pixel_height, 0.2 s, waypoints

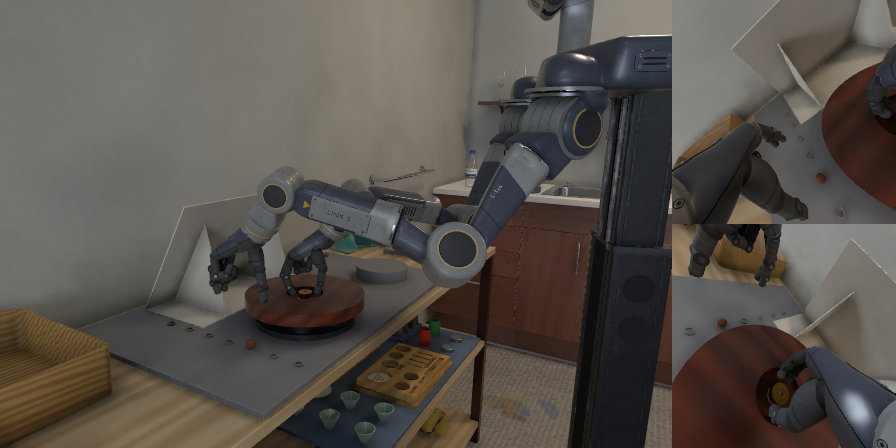R -66 368 1054, 1 100 0, -100 1 9, 38, tips 14 20 124, 24 73 125, 6 73 125, -10 39 63, -22 40 57. L -178 318 894, 0 100 0, 85 0 -53, 92, tips 15 7 124, 24 -101 126, 6 -101 125, -10 -40 66, -22 -39 60. Base. Camera 455, 0 20 98, 100 -1 0

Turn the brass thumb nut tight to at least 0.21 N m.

R304288087499450500501t500500500i500500500m500500500r500500501l500500501 L241290137500500500501t500500500i500500500m500500500r500499500l501500499 B500500500
